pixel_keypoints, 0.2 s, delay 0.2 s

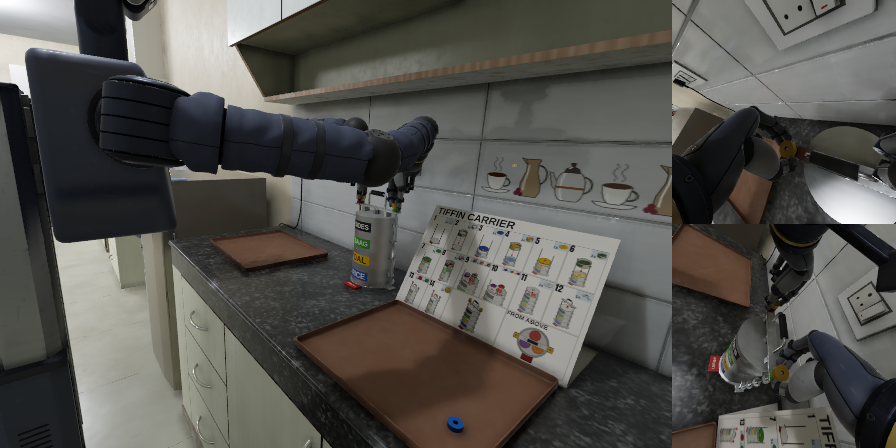R 172 -59 962, -4 97 23, -15 -24 96, 23, tips 15 27 125, 24 65 126, 6 65 126, -10 40 66, -21 39 60. L 79 -92 1083, -4 97 23, -18 22 -96, 24, tips 15 -25 124, 23 -64 125, 6 -64 125, -10 -40 66, -21 -39 60. Base. Camera 426, 4 -97 -23

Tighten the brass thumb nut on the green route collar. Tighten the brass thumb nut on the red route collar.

R563404501559469509558467492t502517495i499494498m499492497r500500496l501500497 L526399500521456512526455487t501480495i499507498m500508497r500500496l501499496 B500500500
